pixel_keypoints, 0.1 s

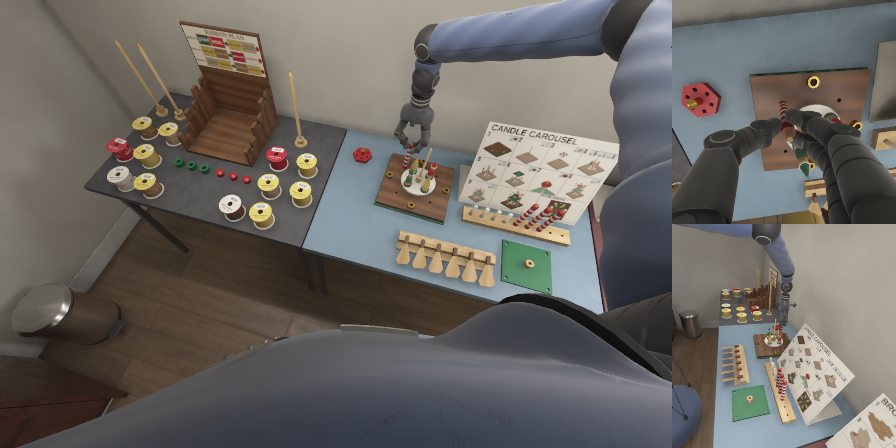R 276 -292 1056, 5 53 85, 89 36 -28, 4, tips 0 -13 176, 15 11 178, -15 15 178. Base. Camera 931, 0 -48 -88

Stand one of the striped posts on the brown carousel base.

R579341502570381501574383504t500499500i500501500m500501500 B500500500
